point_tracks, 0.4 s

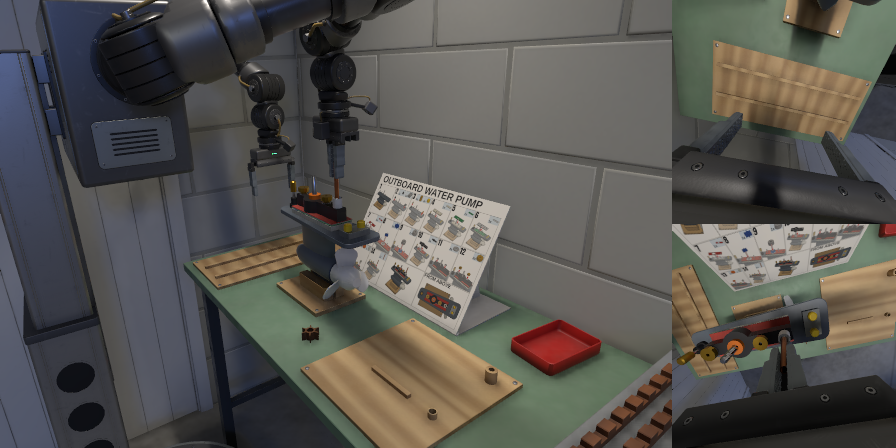R 1 -115 1006, 4 94 34, 57 26 -78, 9. L -185 -107 1354, 4 94 33, -82 22 -53, 110. Base. Camera 560, -3 -94 -34
0: (333.6, 115.7, 0.965)
1: (331.9, 170.0, 1.017)
2: (339.4, 172.2, 0.994)
10: (269.3, 146.7, 1.315)
11: (252.7, 190.9, 1.320)
12: (291.7, 183.2, 1.389)
base: (0.000, 0.000, 0.000)

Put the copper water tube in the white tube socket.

0: (333.9, 121.1, 0.968)
1: (333.2, 175.4, 1.017)
2: (338.4, 177.0, 1.001)
10: (269.3, 146.7, 1.314)
11: (252.7, 190.9, 1.320)
12: (291.7, 183.2, 1.388)
